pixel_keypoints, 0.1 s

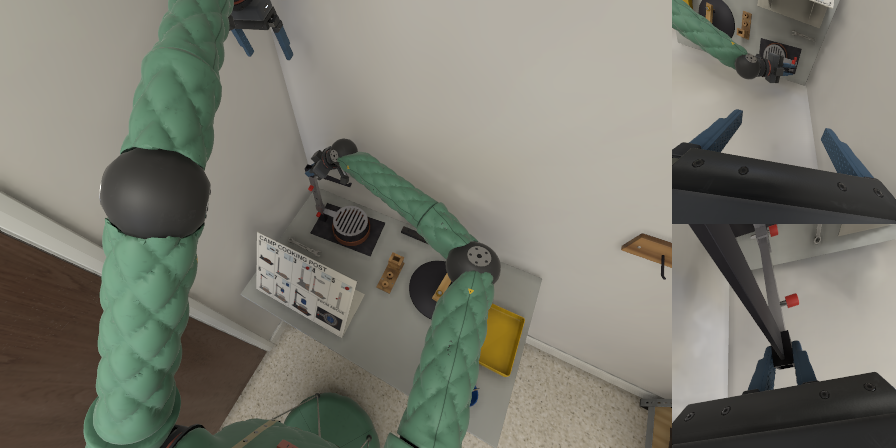R -94 -199 1124, -57 12 81, -43 80 -42, 23. L -166 -421 740, 26 39 89, -88 -28 38, 110. Base. Camera 1222, -11 -50 -86

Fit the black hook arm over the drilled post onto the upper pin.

R493413525477423518474429527 L406166500 B500500500
